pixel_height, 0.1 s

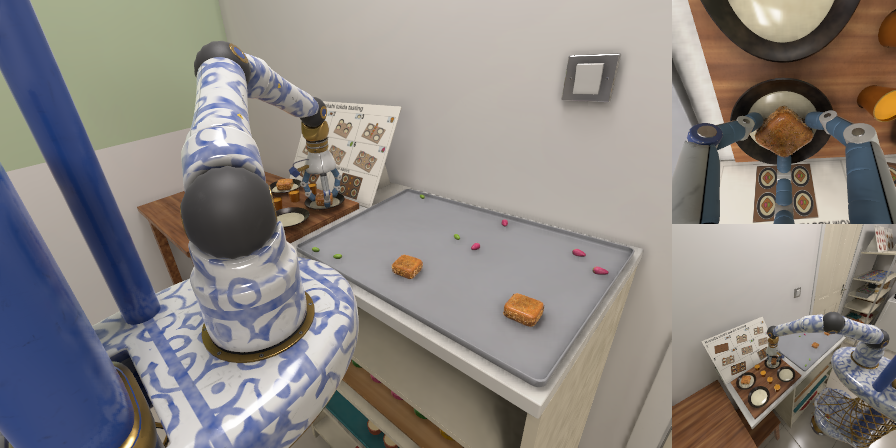R -79 416 986, 0 100 8, -20 -8 98, 55, tips 0 -36 147, 31 18 147, -30 18 146. Base. Camera 460, -5 46 89, 99 11 0

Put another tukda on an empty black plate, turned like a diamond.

R324196044500500500512t500493500i505503500m494503500
